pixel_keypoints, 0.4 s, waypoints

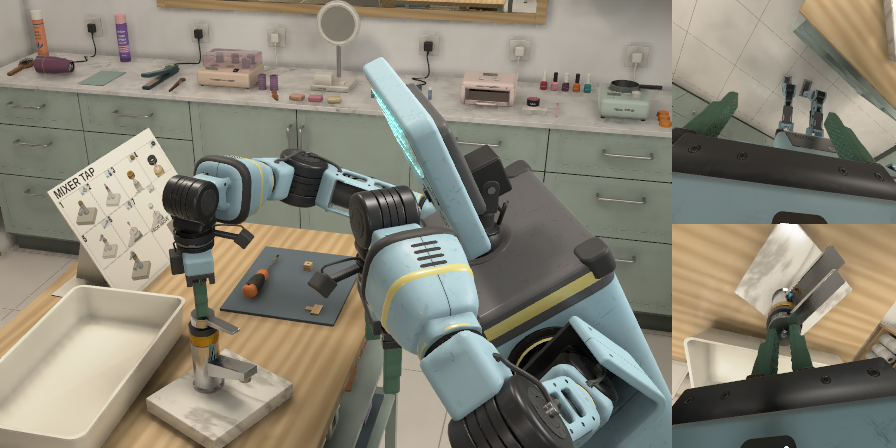R -236 144 1427, 1 90 44, 25 43 -87, 15. L 61 177 1086, 1 89 45, -16 -44 88, 110. Base. Camera 1825, -1 -90 -45

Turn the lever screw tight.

R360531500360614497371626502 L546580500 B500500500
